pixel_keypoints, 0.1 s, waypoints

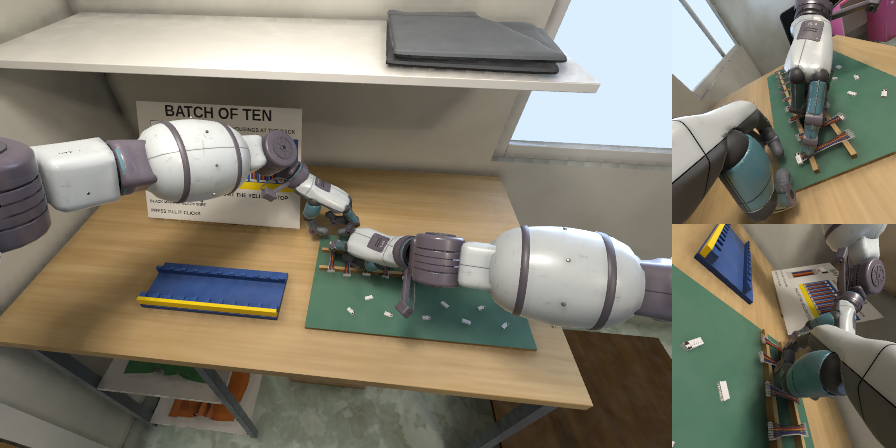R 69 83 775, 2 31 95, -83 -53 19, 0, tips 44 96 117, 40 138 149, 7 49 80. L -8 26 823, 7 75 65, -100 4 6, 9, tips 24 -37 133, 26 -80 135, 8 -54 92. Base. Head 0 46. Camera 631, 0 -70 -71

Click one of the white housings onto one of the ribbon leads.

R526526508529551504522545505t500500500i505485505m500500500 L491455503491513501500512502t500500500i499501500m500500500 B500500500 E501500
